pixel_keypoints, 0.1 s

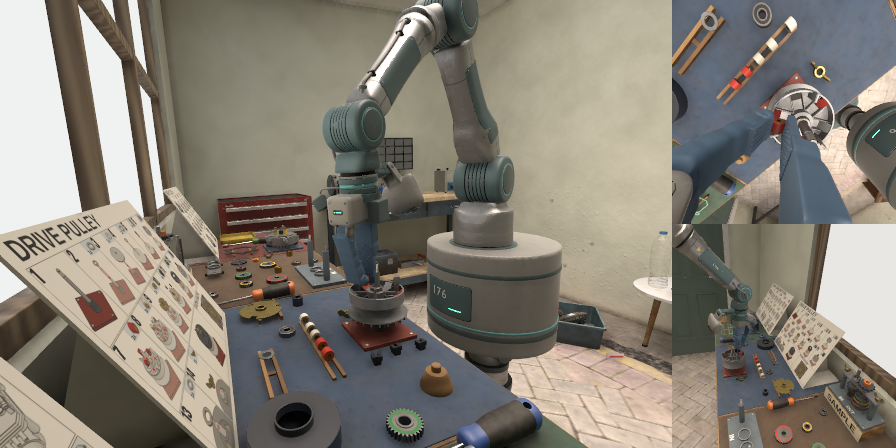R 52 90 561, 10 97 22, 62 -23 75, 15. Base. Camera 300, -5 -99 -16

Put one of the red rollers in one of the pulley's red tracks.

R523478501524583505533575498 B500500500
